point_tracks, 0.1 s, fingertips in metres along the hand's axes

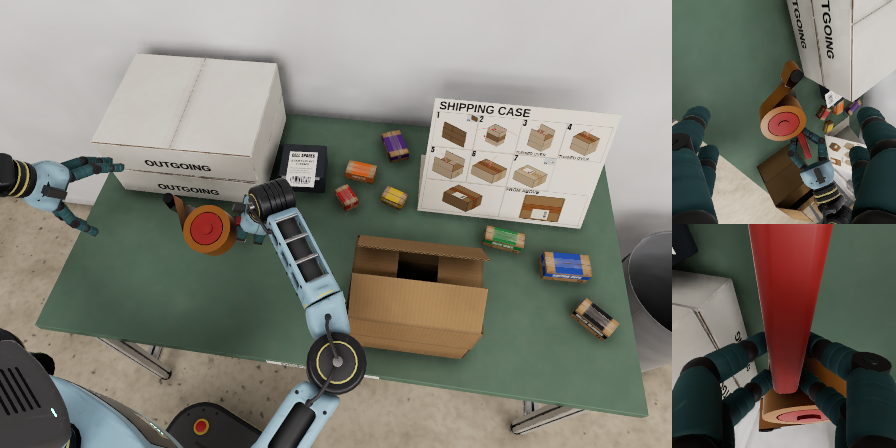R -192 -4 1033, -35 18 92, -13 96 -24, 15, tips 19 -14 130, 19 17 130, -19 17 131, -19 -15 131. L -452 -54 881, 43 13 89, 40 -91 -6, 112, tips 19 66 131, 19 -66 131, -19 -66 131, -19 66 131. Base. Camera 1062, -2 -51 -86
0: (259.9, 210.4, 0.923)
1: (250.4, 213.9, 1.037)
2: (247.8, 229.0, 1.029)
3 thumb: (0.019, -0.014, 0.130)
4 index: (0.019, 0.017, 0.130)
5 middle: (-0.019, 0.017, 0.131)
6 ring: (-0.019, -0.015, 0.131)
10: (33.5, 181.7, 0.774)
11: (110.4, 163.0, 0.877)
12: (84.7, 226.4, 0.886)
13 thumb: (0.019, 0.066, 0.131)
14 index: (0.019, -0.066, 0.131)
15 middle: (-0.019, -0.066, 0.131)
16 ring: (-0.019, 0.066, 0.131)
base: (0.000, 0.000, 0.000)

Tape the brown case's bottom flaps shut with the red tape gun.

0: (279.1, 205.6, 0.871)
1: (266.4, 207.0, 0.984)
2: (267.2, 216.6, 0.983)
3 thumb: (0.019, 0.010, 0.117)
4 index: (0.019, -0.020, 0.107)
5 middle: (-0.019, -0.024, 0.105)
6 ring: (-0.019, 0.023, 0.105)
10: (33.5, 181.7, 0.774)
11: (110.3, 163.1, 0.877)
12: (84.7, 226.5, 0.885)
